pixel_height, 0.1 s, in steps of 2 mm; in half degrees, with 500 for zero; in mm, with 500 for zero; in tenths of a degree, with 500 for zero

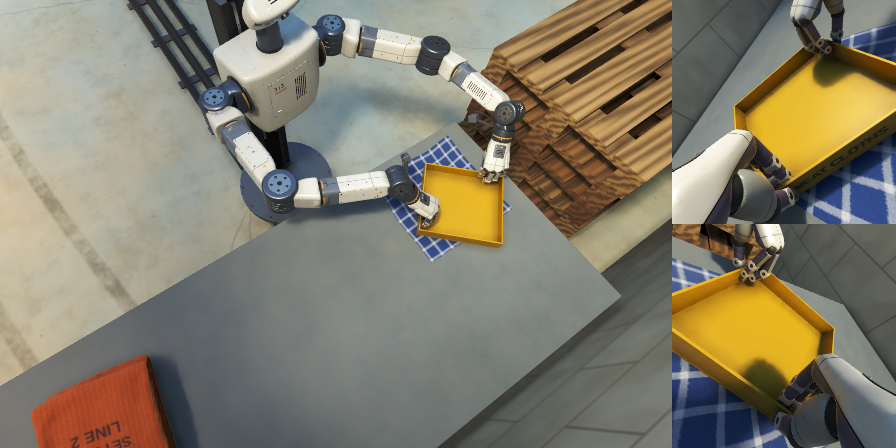R 292 1176 558, 0 100 0, 99 0 -16, 0, tips 15 40 124, 18 52 125, 5 53 125, -13 53 121, -29 52 110. L 510 1177 704, 1 100 0, 17 0 99, 0, tips 15 -39 125, 21 -51 126, 5 -52 124, -12 -52 122, -28 -51 110. Base. Camera 2006, 2 91 40, 100 -2 0

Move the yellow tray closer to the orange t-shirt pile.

R420212416500501500501t505532483i502483492m499491495r501498499l502498499 L481173416500499500500t505463481i498520491m500506497r501504499l502503499 B500500500
